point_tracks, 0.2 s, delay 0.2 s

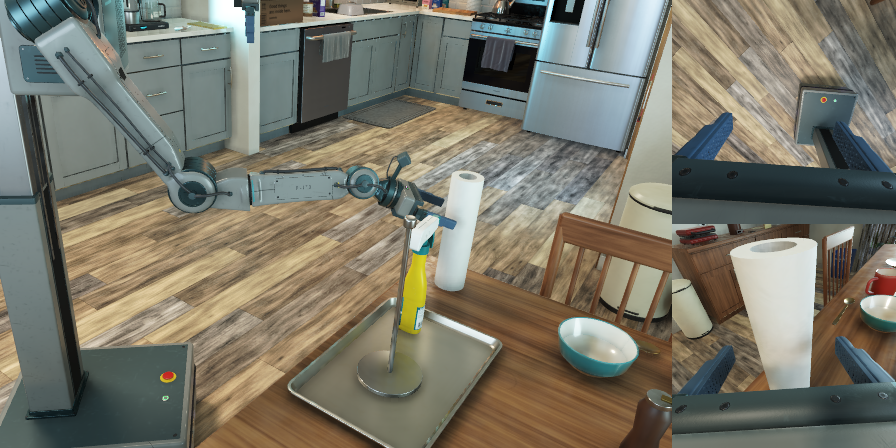R 247 -27 1311, 92 31 22, 6 45 -89, 110. L -252 -551 1670, -7 90 44, 17 44 -88, 110. Camera 728, 6 -90 -44
0: (395.7, 194.1, 1.285)
1: (436.8, 199.5, 1.369)
2: (449.5, 223.8, 1.253)
10: (248.7, -9.8, 1.618)
11: (249.6, 37.9, 1.613)
12: (247.8, 31.0, 1.728)

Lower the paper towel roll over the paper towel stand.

0: (415.2, 201.2, 1.295)
1: (455.6, 207.6, 1.372)
2: (468.2, 229.2, 1.271)
10: (248.3, -9.9, 1.617)
11: (249.3, 37.8, 1.613)
12: (247.5, 30.9, 1.727)
